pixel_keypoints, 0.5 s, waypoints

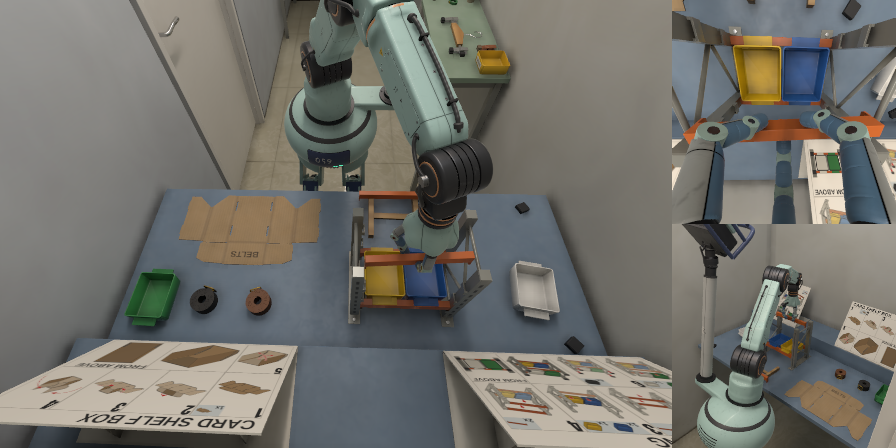R 168 67 629, 5 55 83, 86 40 -31, 32, tips 0 -29 147, 27 13 147, -11 6 149. Base. Camera 842, -2 -52 -86

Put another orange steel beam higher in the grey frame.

R591510535572549525588561534t500501500i497501499m509496496 B500500500
